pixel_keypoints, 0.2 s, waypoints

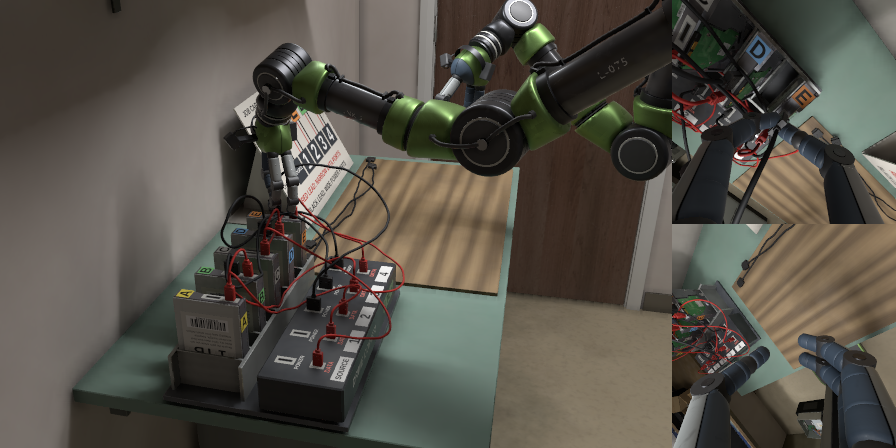R 221 -189 1410, -32 92 21, 71 8 70, 31, tips 0 -25 145, 12 24 147, -12 23 147. L -104 -42 1272, 2 95 32, -40 -29 87, 12, tips 0 2 142, 12 -12 143, -12 -42 147. Base. Camera 690, -2 -90 -43

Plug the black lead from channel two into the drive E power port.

R635262501604349499621357502t500500500i500500500m500500500 L439365500440464496444468504t500477484i500529483m500500500 B500500500
